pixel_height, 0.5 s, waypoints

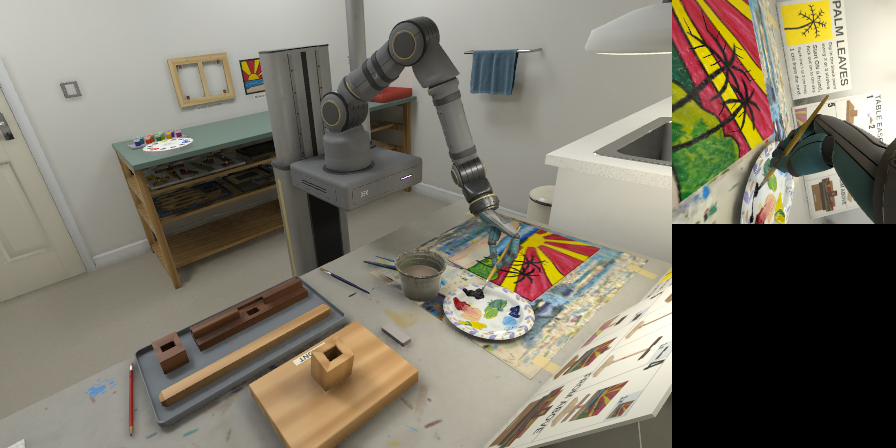R 315 490 713, -29 88 -37, 79 0 -62, 0, tips 13 35 105, 17 44 105, 3 46 106. Base. Camera 551, -4 45 89, 100 10 0

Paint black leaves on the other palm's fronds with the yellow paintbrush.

R497261060500500500500t499505498i500498499m501495497 B500500500
